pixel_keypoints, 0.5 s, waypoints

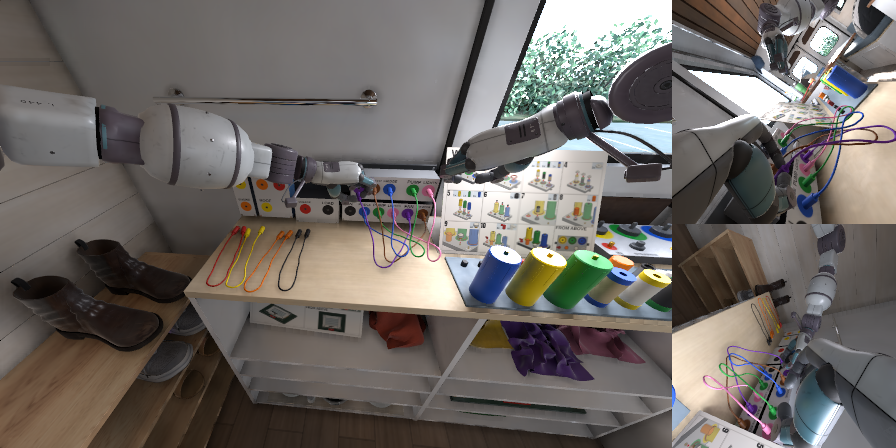R 278 -95 479, 6 25 97, -100 -4 7, 14, tips 24 34 133, 26 82 135, 8 55 93. L 72 -80 663, 48 41 77, -86 37 34, 1, tips 27 -42 134, 27 -72 134, 9 -56 78. Base. Head 0 35. Camera 455, 0 -81 -58

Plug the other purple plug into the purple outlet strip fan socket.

R665384500638433500618432501t501499500i500500499m500500500 L504421511521457508524454513t501492497i501507497m500500501 B500500500
